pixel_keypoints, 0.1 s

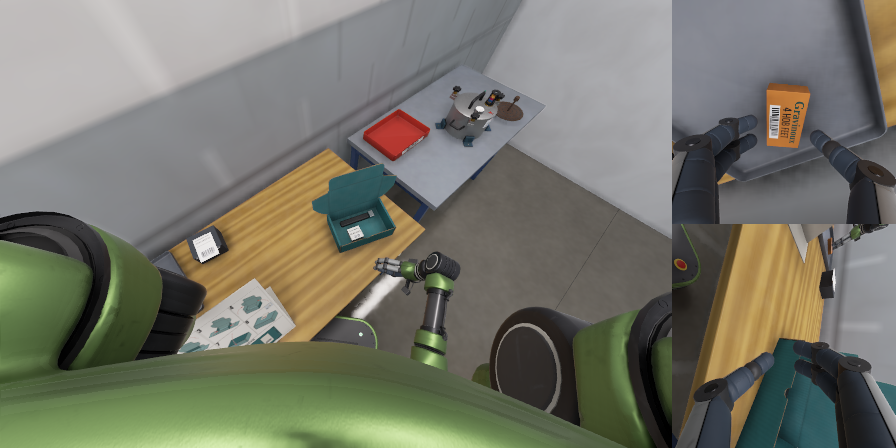R 165 164 851, -82 -1 57, -47 -54 -69, 21, tips 0 -20 146, 12 18 147, -12 18 147. L -788 251 885, -2 22 97, -100 7 -4, 57, tips 0 37 145, 12 -37 146, -12 -37 147. Base. Camera 953, 0 -46 -89

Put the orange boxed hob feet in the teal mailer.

R575570500544566500541560500i500499500m500500500 L276599530296597526312595526t500500501i500501500m500501500 B500500500
